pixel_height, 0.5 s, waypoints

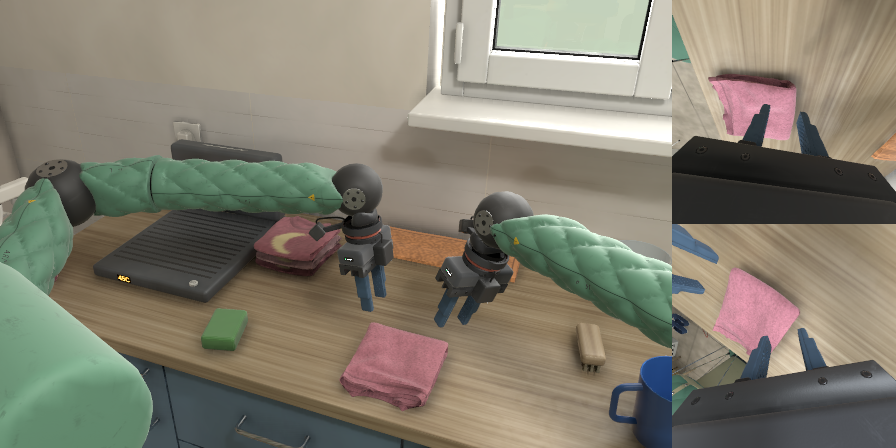R 186 639 854, -28 95 12, 89 21 40, 39. L 55 641 919, 14 99 -8, 52 -1 86, 39. Camera 744, -1 47 88, 100 2 0

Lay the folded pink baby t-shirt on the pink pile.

R447316088509452500503 L378298087491492503501
